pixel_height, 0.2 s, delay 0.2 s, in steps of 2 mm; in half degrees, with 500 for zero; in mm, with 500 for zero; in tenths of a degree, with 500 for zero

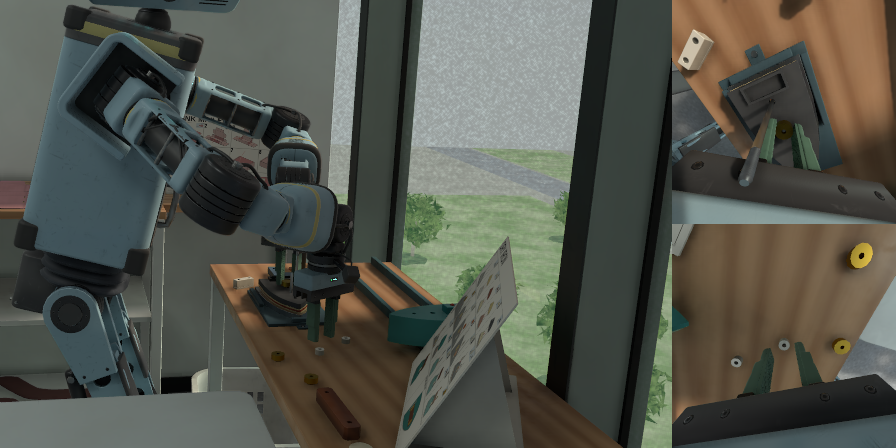R 8 552 1583, 0 100 0, -70 0 -72, 31. L -69 539 1867, 0 100 0, 94 0 -35, 22. Base. Camera 1394, 1 21 98, 100 -6 0

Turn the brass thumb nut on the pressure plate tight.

R320331421 L286279428500466500515 B500500500
